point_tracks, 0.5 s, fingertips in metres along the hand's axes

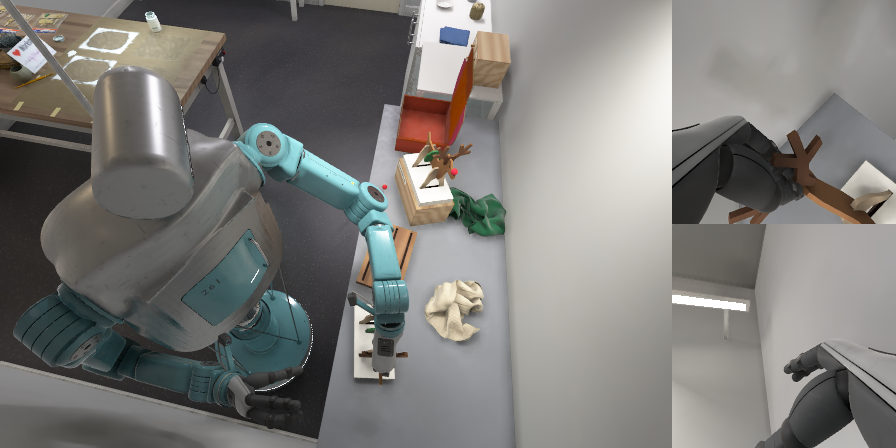R -73 299 612, 99 -15 5, 7 11 -99, 96, tips 15 -12 123, 21 106 124, 4 106 125. L 115 327 824, 16 43 89, 11 -90 41, 0, tips 16 -37 125, 20 -52 124, 5 -51 124. Base. Camera 1108, 1 -50 -86
0: (228.6, 398.3, 0.606)
1: (296.3, 369.8, 0.669)
2: (292.9, 407.9, 0.554)
3 thumb: (0.015, -0.012, 0.123)
4 index: (0.021, 0.106, 0.124)
5 middle: (0.004, 0.106, 0.125)
10: (380.2, 352.1, 0.717)
11: (382.1, 351.9, 0.828)
12: (381.7, 360.6, 0.820)
13 thumb: (0.016, -0.037, 0.125)
14 index: (0.020, -0.052, 0.124)
15 middle: (0.005, -0.051, 0.124)
base: (0.000, 0.000, 0.000)

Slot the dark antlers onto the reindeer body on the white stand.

0: (228.7, 398.3, 0.606)
1: (296.3, 369.7, 0.669)
2: (293.0, 407.9, 0.554)
10: (379.9, 354.4, 0.722)
11: (381.9, 352.4, 0.834)
12: (381.3, 361.0, 0.827)
13 thumb: (0.018, -0.070, 0.109)
14 index: (0.020, -0.034, 0.115)
15 middle: (0.005, -0.042, 0.119)
